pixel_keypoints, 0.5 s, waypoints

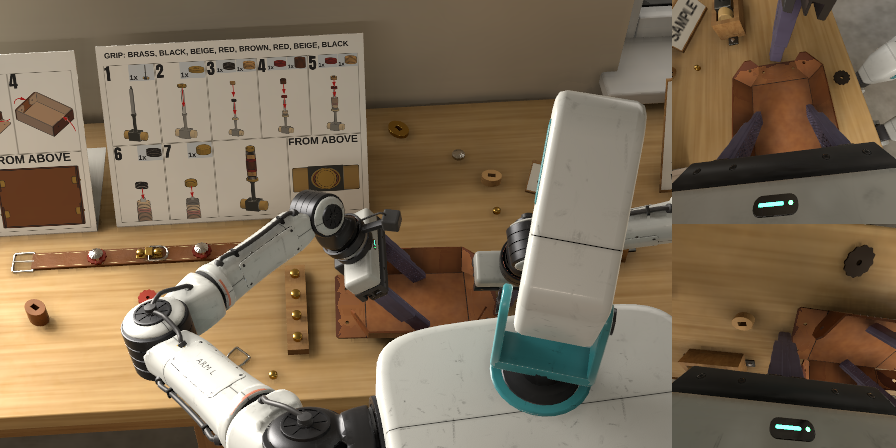R 264 114 1706, 1 33 94, -100 2 1, 0. L 126 115 1702, 59 50 63, 2 77 -64, 82. Base. Camera 1407, -2 -64 -77

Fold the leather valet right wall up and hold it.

R672573499669607499653608499 L536557502582655501578571503 B500500500
